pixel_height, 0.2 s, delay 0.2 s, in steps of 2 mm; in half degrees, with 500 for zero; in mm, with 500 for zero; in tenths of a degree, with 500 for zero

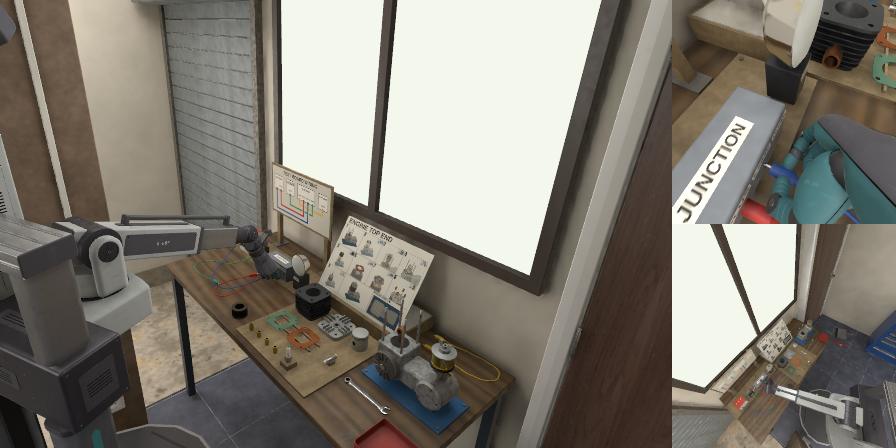R -228 936 1562, 7 83 56, 62 41 -68, 0, tips 18 36 104, 19 59 104, 7 33 70, -8 29 64, -17 31 57. Base. Camera 1729, 2 40 91, 100 -4 0

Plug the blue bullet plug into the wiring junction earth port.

R273273397500500500500t500506496i502492496m500500501r500500499l501500501 B500500500
